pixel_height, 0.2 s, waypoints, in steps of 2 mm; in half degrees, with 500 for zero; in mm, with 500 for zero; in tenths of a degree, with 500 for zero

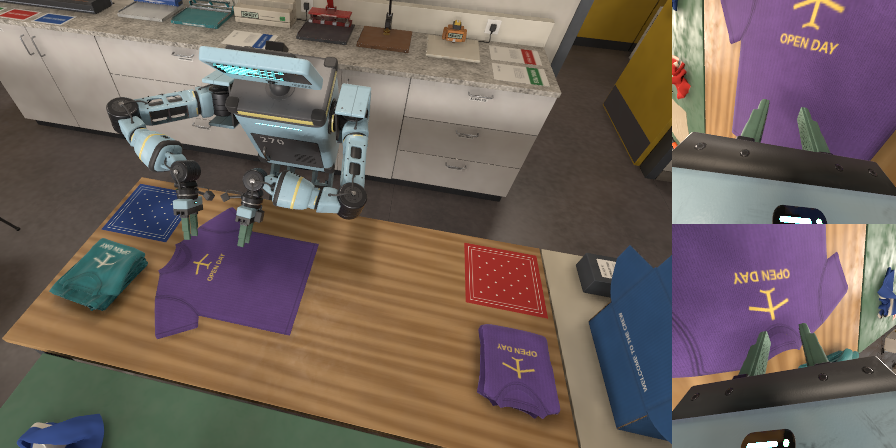R -449 959 804, 3 81 -59, -11 -59 -80, 40. L -269 958 778, -21 81 -55, 13 58 80, 40. Base. Camera 1865, 3 74 67, 100 -4 0

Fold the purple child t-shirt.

R186239448510502500500 L250249449510500496500 B500500500
